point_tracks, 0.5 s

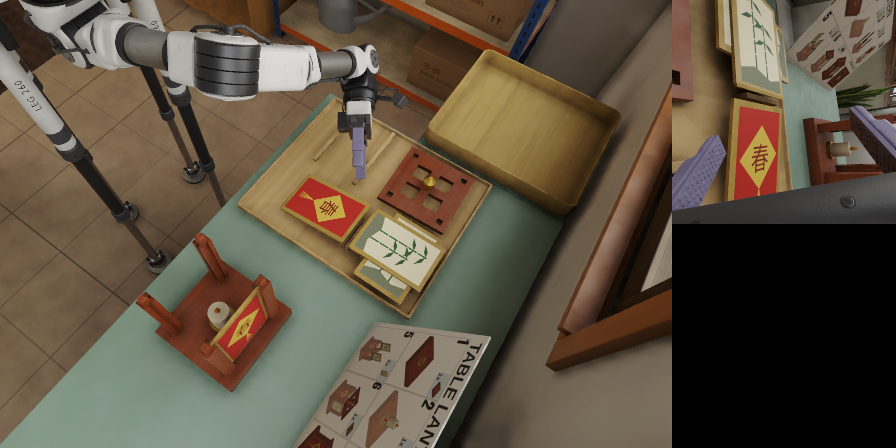R 48 -116 919, -1 100 -9, -10 -9 -99, 110. Base. Camera 875, 4 -45 -89
0: (358.8, 109.4, 0.930)
1: (359.9, 172.9, 0.983)
2: (356.8, 158.9, 0.855)
base: (0.000, 0.000, 0.000)

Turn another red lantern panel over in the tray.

0: (359.6, 120.8, 0.941)
1: (359.9, 183.5, 0.991)
2: (355.8, 169.2, 0.863)
